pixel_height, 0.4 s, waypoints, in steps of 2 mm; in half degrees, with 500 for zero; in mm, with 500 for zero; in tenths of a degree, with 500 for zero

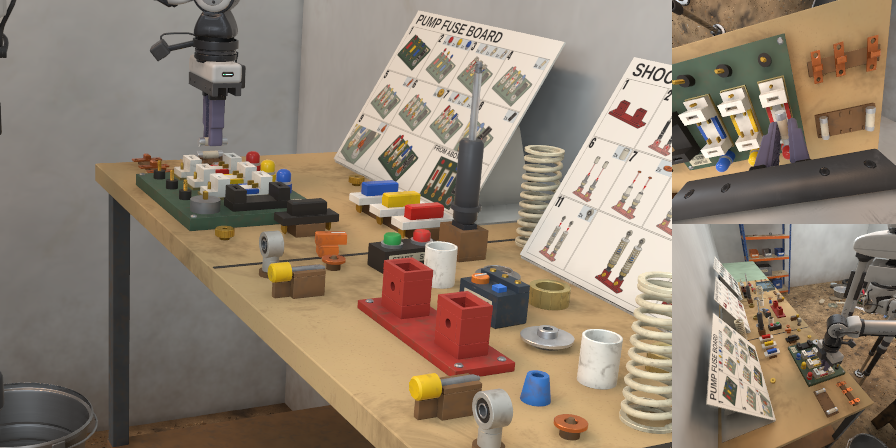R -172 360 1714, 0 100 0, -43 -1 90, 13. Base. Camera 1208, 2 28 96, 100 -6 0

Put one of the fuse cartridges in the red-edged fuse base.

R212140421500500500488
